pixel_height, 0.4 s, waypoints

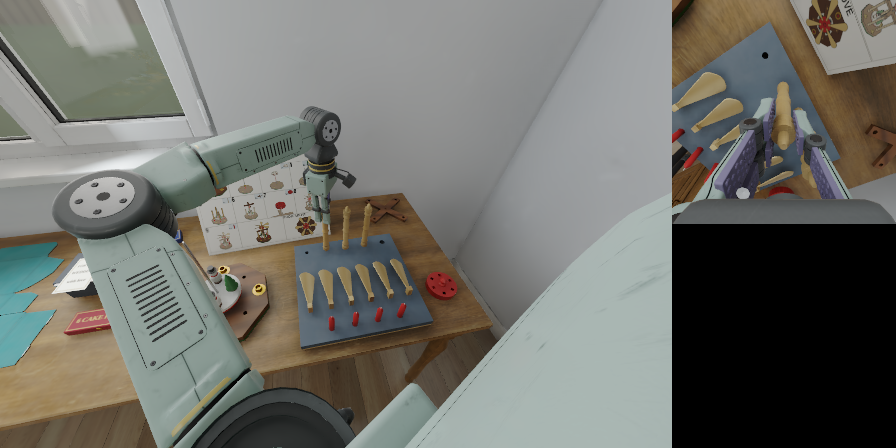R -33 419 490, 1 100 0, 33 0 94, 19. Base. Head -35 43. Camera 598, 0 68 73, 100 0 0

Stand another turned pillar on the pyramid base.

R315204224500500500491
